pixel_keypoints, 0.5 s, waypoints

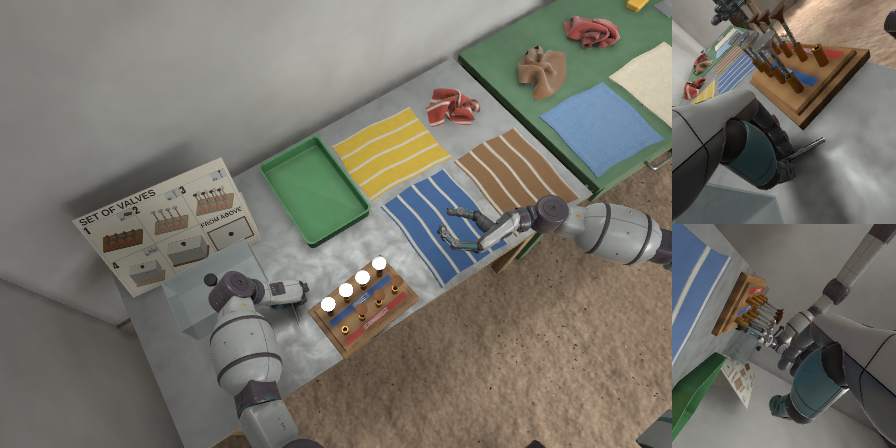R 303 -4 1187, -89 -38 24, -44 82 -35, 41, tips 21 27 153, 30 88 155, 6 89 154. L -129 225 1280, 5 36 93, -93 35 -9, 13, tips 21 -40 154, 30 -74 155, 6 -74 155. Base. Camera 1268, -6 -42 -91

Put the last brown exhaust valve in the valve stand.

R655522500615481502606512499t500500500 L448602502451616502458613501t501492499i500507499m500505500 B500500500
